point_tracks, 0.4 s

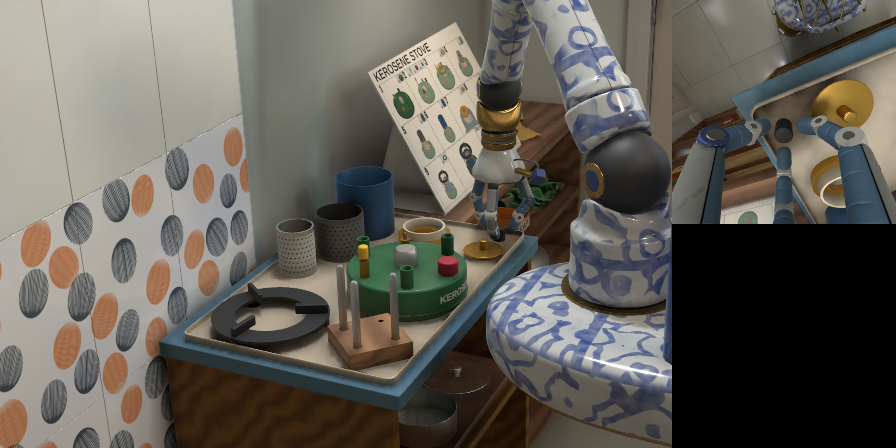R 285 3 1966, 5 92 39, -99 11 -12, 35, tips 0 -25 146, 22 13 147, -22 13 146. Base. Camera 1610, -6 -92 -39
0: (497.6, 160.4, 1.920)
1: (512.3, 223.0, 1.970)
2: (482.1, 226.4, 1.963)
3: (0.000, -0.025, 0.146)
4: (0.022, 0.013, 0.147)
5: (-0.022, 0.013, 0.146)
base: (0.000, 0.000, 0.000)

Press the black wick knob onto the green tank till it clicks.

0: (497.7, 163.0, 1.921)
1: (509.1, 225.9, 1.971)
2: (485.6, 228.5, 1.966)
3: (0.000, -0.019, 0.146)
4: (0.016, 0.009, 0.147)
5: (-0.016, 0.010, 0.146)
